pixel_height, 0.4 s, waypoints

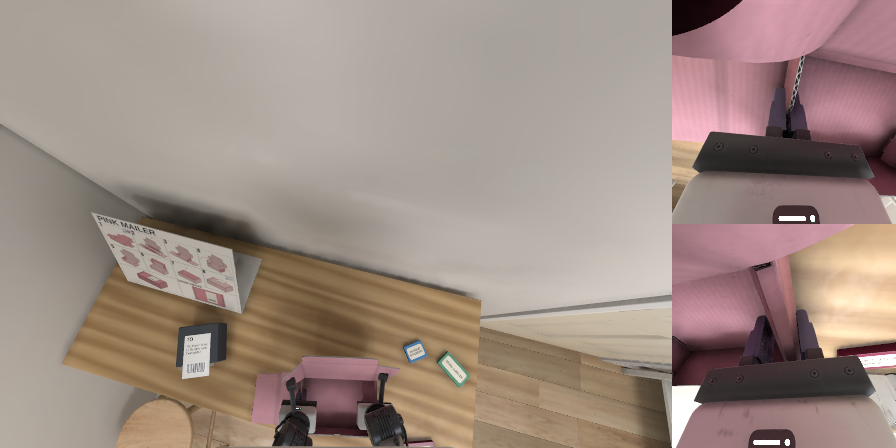R 100 943 -202, -6 100 0, 100 6 -5, 31. L -99 949 -176, 2 92 40, 100 0 -4, 3. Base. Head 0 69. Camera 977, 0 93 36, 100 0 0

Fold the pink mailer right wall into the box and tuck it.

R369406026499501493499 L301396025502500499497 B500500500 E499500
